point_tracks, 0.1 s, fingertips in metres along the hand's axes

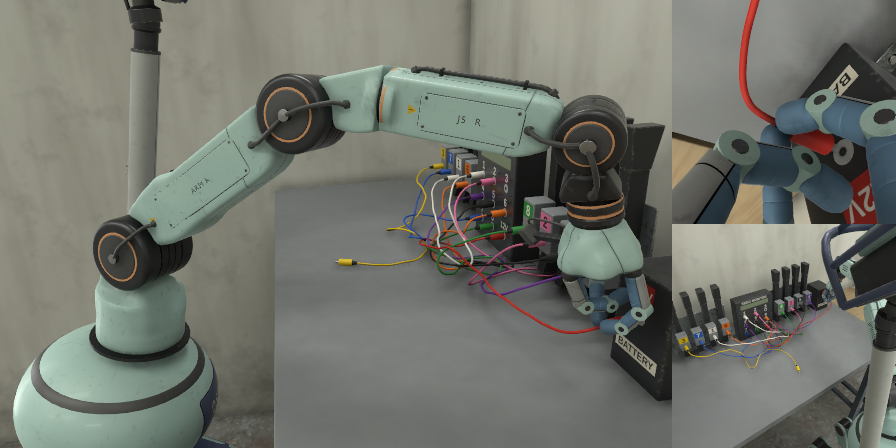R 337 129 664, 24 90 35, 96 -28 7, 14, tips 0 29 102, 8 -1 135, -8 -1 135. Base. Camera 447, -6 -94 -33
0: (596.6, 240.7, 0.622)
1: (590.6, 329.8, 0.663)
2: (615.4, 321.9, 0.665)
3 thumb: (0.000, 0.029, 0.102)
4 index: (0.008, -0.001, 0.135)
5 middle: (-0.008, -0.001, 0.135)
base: (0.000, 0.000, 0.000)

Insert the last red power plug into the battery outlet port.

0: (601.2, 240.1, 0.623)
1: (594.9, 329.2, 0.664)
2: (619.9, 321.1, 0.666)
4 index: (-0.007, -0.002, 0.125)
5 middle: (0.008, -0.003, 0.125)
